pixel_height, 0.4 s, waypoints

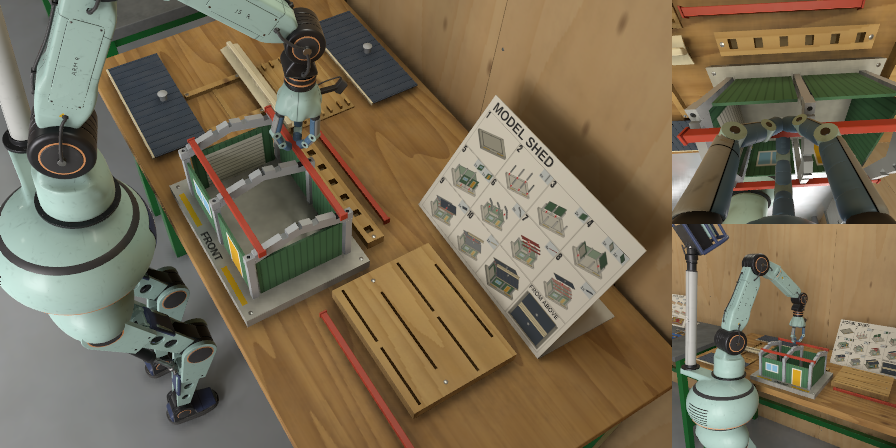R -74 1048 968, -8 99 -8, -4 -8 -100, 5, tips 0 -8 144, 6 1 145, -16 8 146. Base. Camera 1218, 0 81 59, 100 0 0

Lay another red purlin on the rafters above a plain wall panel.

R296144163500500500510t500517490i475488479m529485481 B500500500
